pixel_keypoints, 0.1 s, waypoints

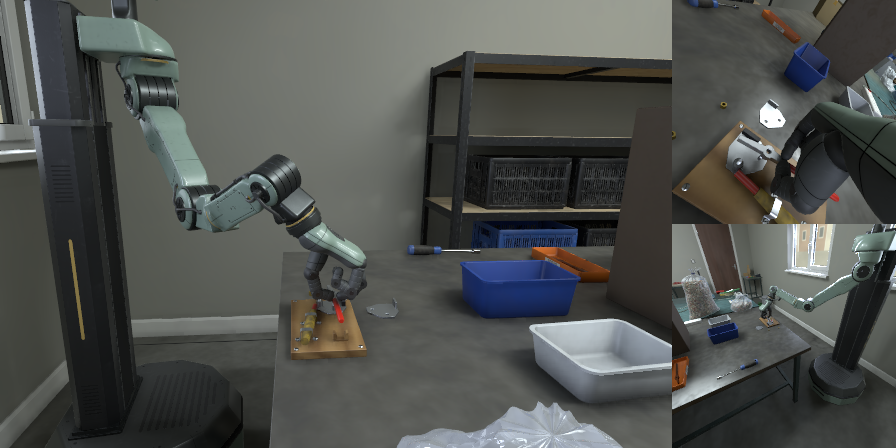R 0 149 777, -7 97 23, 99 4 15, 0, tips 23 43 129, 25 66 130, 8 54 76, -13 52 67. Base. Camera 361, 1 -98 -22

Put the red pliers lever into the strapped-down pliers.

R503527498493616500506616501t500507497i502491494m500500501r500499500 B500500500
